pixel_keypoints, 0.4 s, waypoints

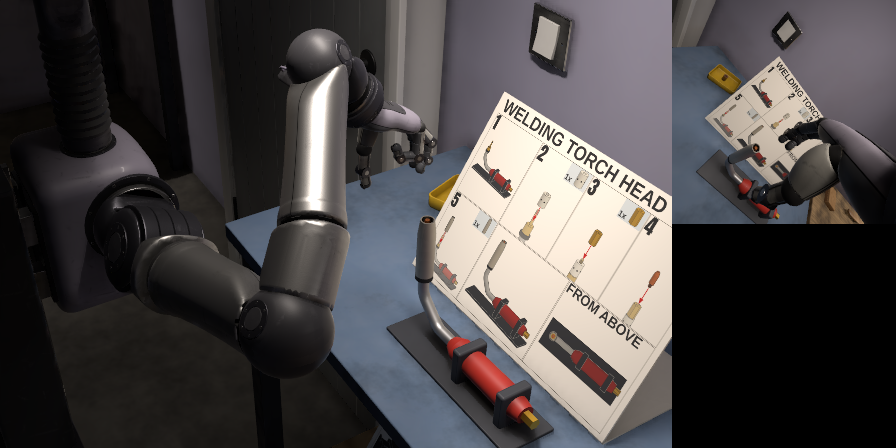R 68 -65 1124, 4 81 58, 88 -31 37, 60, tips 13 3 105, 20 75 106, 5 75 105, -8 34 55. Base. Camera 894, -1 -81 -58

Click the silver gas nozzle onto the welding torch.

R553285499523433498582403499t500501500i500500500m500500500r500500500 B500500500
